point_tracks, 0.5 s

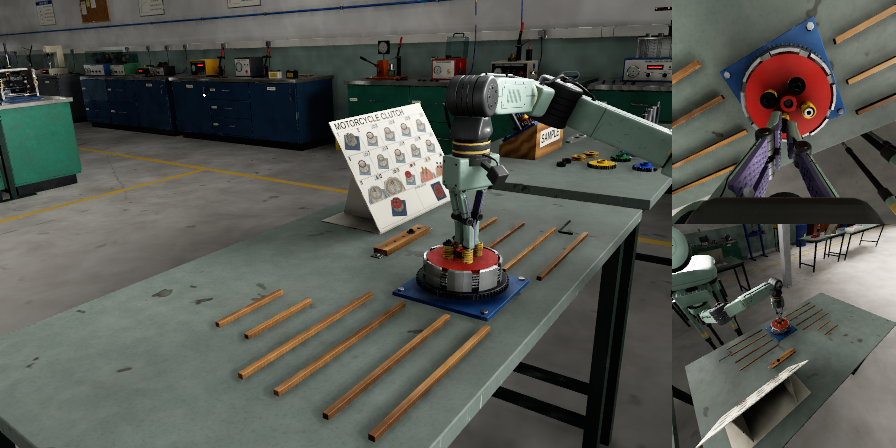R 238 21 1025, 5 95 31, 91 -17 38, 5. Base. Camera 468, -4 -95 -31
0: (469.5, 169.2, 0.988)
1: (462.0, 235.9, 1.020)
2: (473.6, 233.4, 1.030)
base: (0.000, 0.000, 0.000)

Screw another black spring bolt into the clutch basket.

0: (470.1, 169.3, 0.987)
1: (460.5, 234.6, 1.027)
2: (475.6, 235.1, 1.022)
